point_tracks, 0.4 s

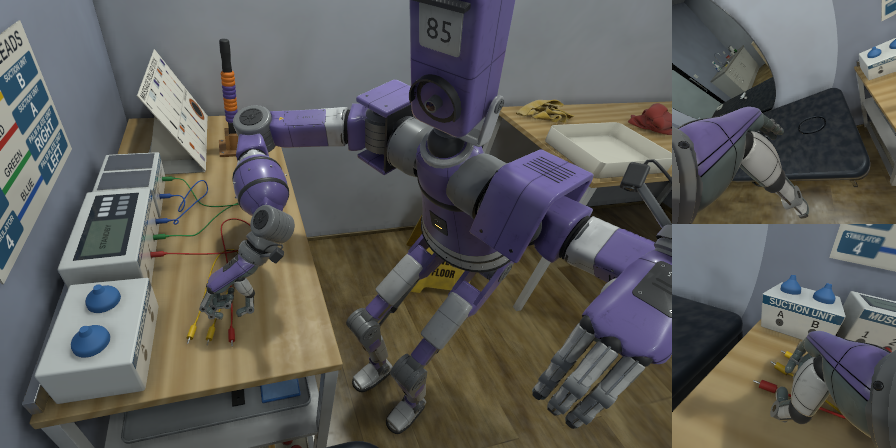R -224 201 827, 2 95 31, -97 9 -23, 14, tips 17 26 106, 17 67 108, 6 43 74, -10 40 66. L 252 144 407, -8 76 64, 78 -35 52, 96, tips 15 12 123, 21 -106 124, 4 -106 125, -13 -107 122. Base. Camera 1517, 8 -76 -64
0: (223.3, 265.6, 0.790)
1: (237.5, 316.3, 0.831)
2: (221.1, 318.7, 0.823)
3: (0.017, 0.026, 0.106)
4: (0.017, 0.067, 0.108)
5: (0.006, 0.043, 0.074)
6: (-0.010, 0.040, 0.066)
10: (642.7, 285.1, 0.330)
11: (599.4, 333.1, 0.437)
12: (547.9, 392.8, 0.378)
13: (0.015, 0.012, 0.123)
14: (0.021, -0.106, 0.124)
15: (0.004, -0.106, 0.125)
16: (-0.013, -0.107, 0.122)
base: (0.000, 0.000, 0.000)

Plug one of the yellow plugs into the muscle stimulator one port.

0: (226.7, 282.4, 0.798)
1: (240.6, 331.8, 0.838)
2: (224.4, 334.3, 0.830)
4: (0.018, 0.068, 0.108)
5: (0.006, 0.044, 0.073)
6: (-0.010, 0.041, 0.066)
10: (642.9, 285.4, 0.330)
11: (599.4, 333.4, 0.437)
12: (548.0, 393.1, 0.377)
